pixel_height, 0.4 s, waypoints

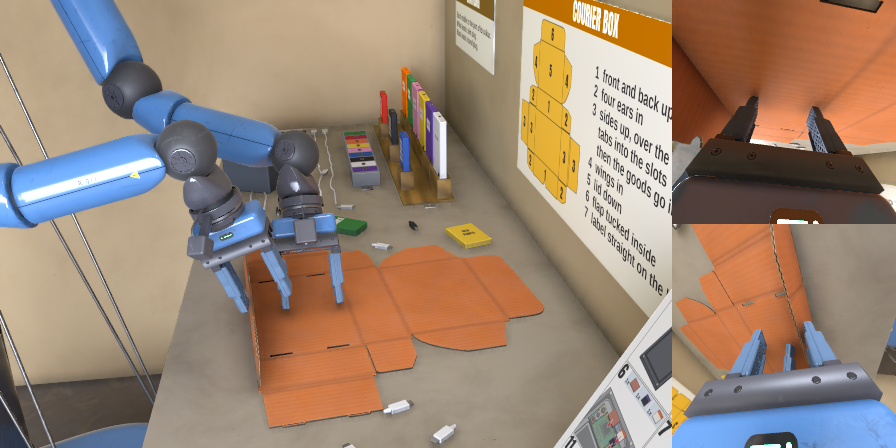R -128 477 881, 32 94 6, -95 33 -1, 54. L -69 537 963, 7 84 -54, 99 0 13, 69. Base. Camera 557, -2 40 92, 100 6 0

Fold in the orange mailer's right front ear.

R216312095530580500485 L308307005501500500501 B500500500
